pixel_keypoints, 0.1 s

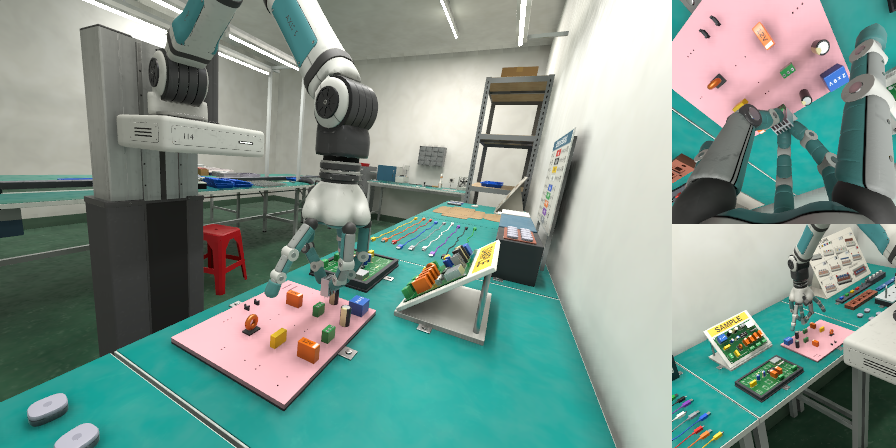R -8 83 470, -9 97 21, 86 18 -47, 13, tips 0 -15 147, 104 -33 137, 8 12 147, -8 12 146, -98 -32 140. Base. Camera 275, 9 -97 -22

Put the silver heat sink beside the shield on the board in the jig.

R511461594500562583510566597t500505498i501500500m500495498r500497499l500500500 B500500500
